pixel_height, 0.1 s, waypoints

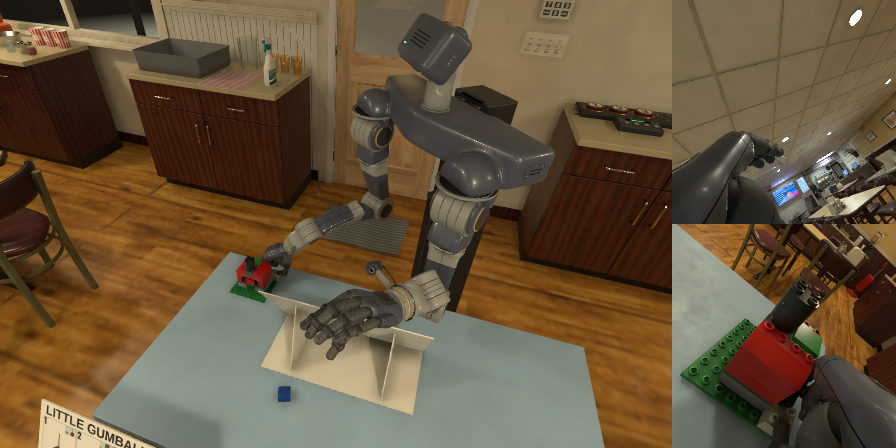R -185 934 918, -3 100 -1, -95 -3 30, 8, tips 18 31 106, 18 62 108, 7 44 65, -10 42 58, -22 41 52. L -9 507 354, -74 37 -56, 30 93 23, 96, tips 15 12 123, 21 -106 124, 4 -106 125, -13 -107 122, -28 -104 102. Base. Camera 955, 2 61 79, 100 -3 0

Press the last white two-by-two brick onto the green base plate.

R275275007500500499492t501507497i502491496m500501498r500500500l500501499 L321340449500500499500 B500500500
